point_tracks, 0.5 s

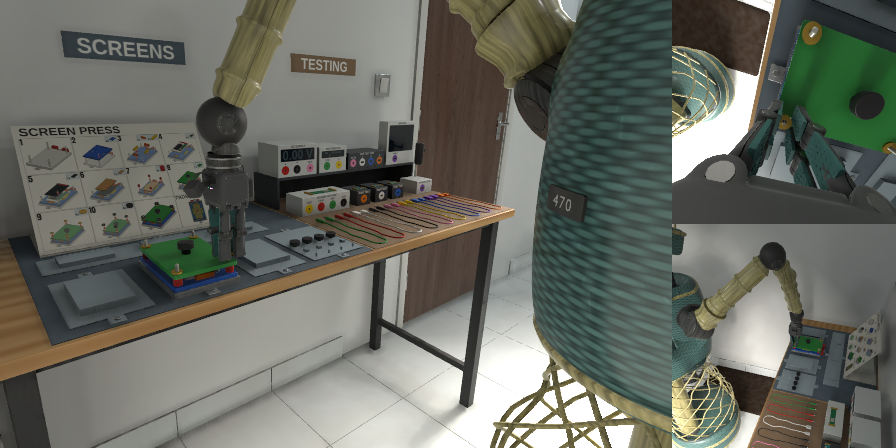R -204 44 817, -2 96 29, -65 -23 72, 15. Base. Camera 349, 3 -96 -29
0: (224.3, 183.9, 0.783)
1: (232.0, 248.7, 0.805)
2: (223.2, 243.6, 0.830)
base: (0.000, 0.000, 0.000)

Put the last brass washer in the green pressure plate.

0: (224.5, 187.6, 0.785)
1: (231.6, 251.9, 0.808)
2: (223.7, 247.3, 0.831)
